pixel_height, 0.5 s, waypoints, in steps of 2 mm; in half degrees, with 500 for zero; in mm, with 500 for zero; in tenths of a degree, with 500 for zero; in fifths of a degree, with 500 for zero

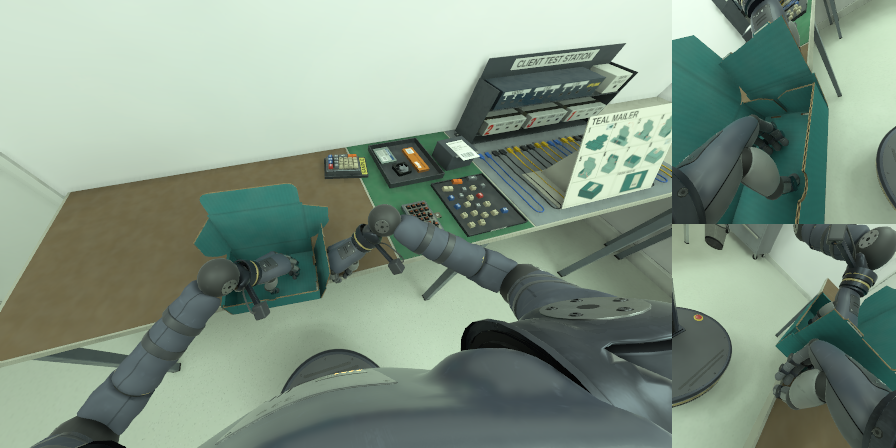R 16 599 253, 0 100 0, -94 0 -35, 6, tips 15 37 125, 21 57 126, 4 58 126, -13 58 121, -27 60 109. L -143 607 239, 0 100 1, -69 1 -72, 45, tips 15 -17 124, 21 -77 125, 4 -77 125, -13 -77 121, -27 -80 109. Base. Head -15 54. Camera 1427, 0 81 59, 100 0 0

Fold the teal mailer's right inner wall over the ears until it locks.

R341275418500493500499t500500500i500500500m500499499r500500500l500501500 L283279421499501500501t500501500i500500500m500500500r500500500l500500500 B500500500
